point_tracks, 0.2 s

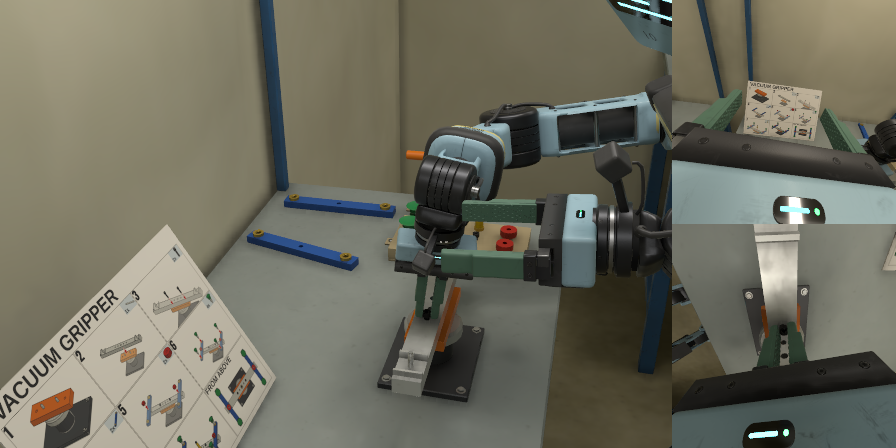R 135 124 1183, -6 85 52, -99 -11 7, 12. L 125 10 773, -95 -3 31, 30 -39 87, 110. Base. Camera 825, -5 -87 -48
0: (436.5, 238.7, 1.120)
1: (437.2, 308.3, 1.182)
2: (415.8, 305.8, 1.184)
10: (594.4, 237.8, 0.736)
11: (473.9, 208.3, 0.830)
12: (452.8, 262.4, 0.717)
base: (0.000, 0.000, 0.000)

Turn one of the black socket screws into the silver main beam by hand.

0: (436.5, 238.7, 1.120)
1: (433.2, 307.8, 1.182)
2: (419.7, 306.2, 1.183)
10: (595.2, 238.0, 0.735)
11: (474.6, 208.4, 0.829)
12: (453.5, 262.6, 0.716)
